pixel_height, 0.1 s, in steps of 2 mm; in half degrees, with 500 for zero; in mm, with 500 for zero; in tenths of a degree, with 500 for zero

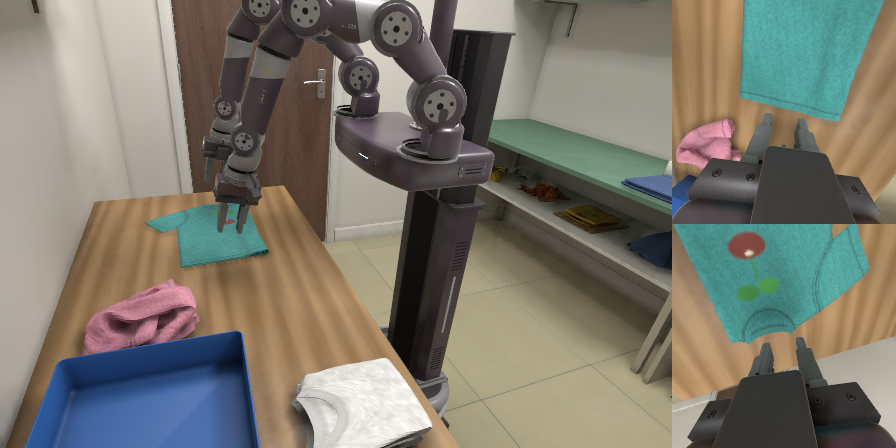R -343 451 1149, -23 97 -2, -90 -22 -37, 34. L -228 451 848, -24 97 1, 91 22 36, 34. Base. Camera 1326, 2 45 89, 100 -5 0

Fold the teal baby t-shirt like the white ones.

R209179435500501494500 L224226435499500494500 B500500500
